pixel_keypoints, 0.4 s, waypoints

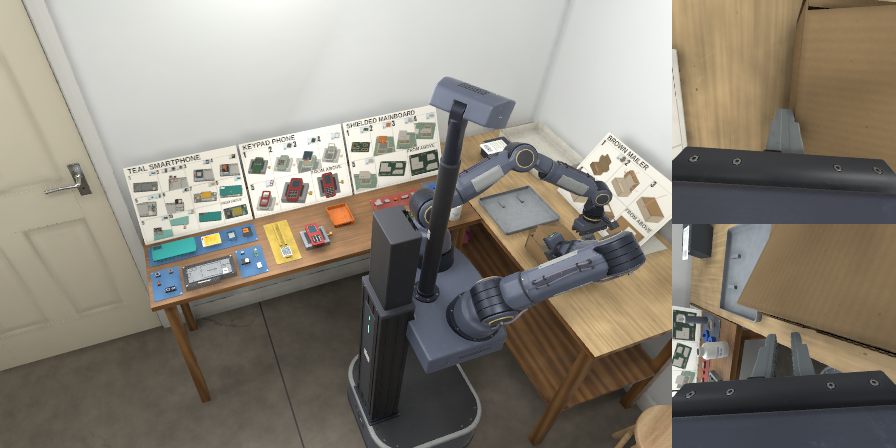R 735 83 1765, -1 -2 100, 51 86 2, 16. L 902 78 1844, 6 81 58, -95 23 -22, 0. Base. Camera 1423, -1 -71 -70

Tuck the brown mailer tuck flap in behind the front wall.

R737518488717517490724528488 L754485498744528498749526498 B500500500
